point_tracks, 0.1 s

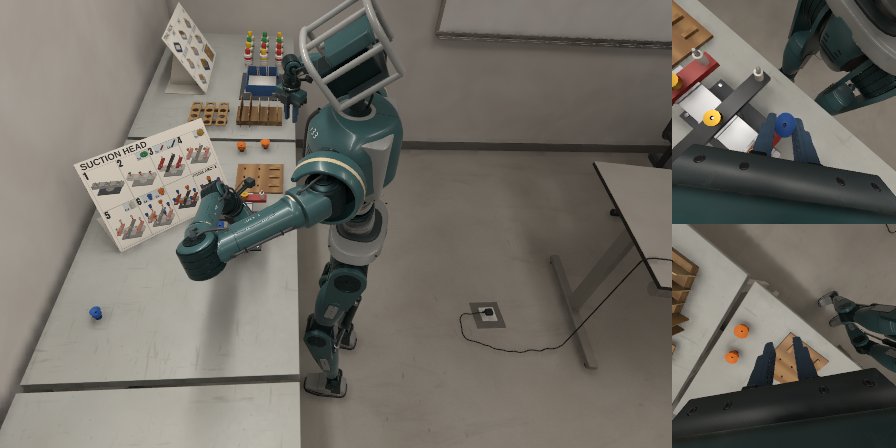R -171 -405 1656, -8 69 72, 83 45 -33, 25. L -240 -3 1346, 41 36 84, 56 63 -54, 23. Base. Camera 1970, 7 -69 -72
0: (290.3, 87.8, 1.570)
1: (285.3, 114.4, 1.664)
2: (294.8, 118.8, 1.649)
10: (234.1, 207.0, 1.245)
11: (260.7, 226.5, 1.334)
12: (254.4, 217.8, 1.358)
base: (0.000, 0.000, 0.000)

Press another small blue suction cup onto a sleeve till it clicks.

0: (290.3, 87.8, 1.570)
1: (285.3, 114.4, 1.664)
2: (294.8, 118.7, 1.649)
10: (234.3, 208.4, 1.250)
11: (260.1, 226.8, 1.341)
12: (255.2, 220.1, 1.359)
